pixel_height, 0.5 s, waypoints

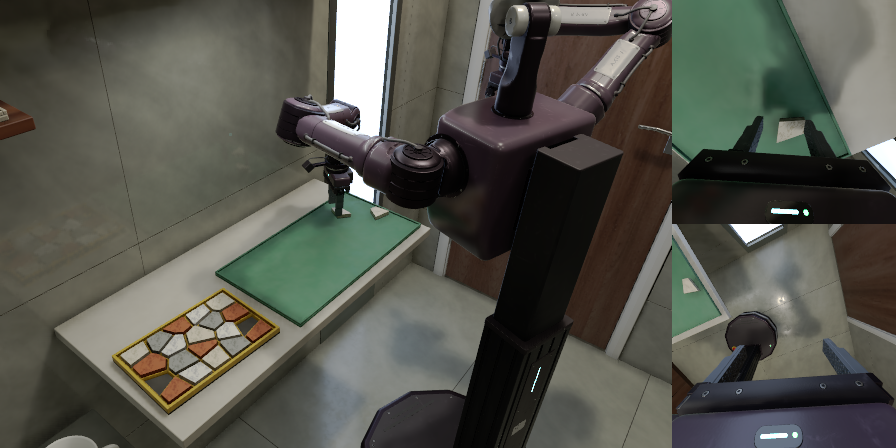R 491 595 1460, 0 100 0, 83 0 56, 110. L 28 857 1355, 0 100 0, -29 0 96, 58. Base. Camera 908, 2 56 83, 100 -3 0

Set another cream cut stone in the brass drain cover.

R500112313500500500500 L339202046501505500500 B500500500
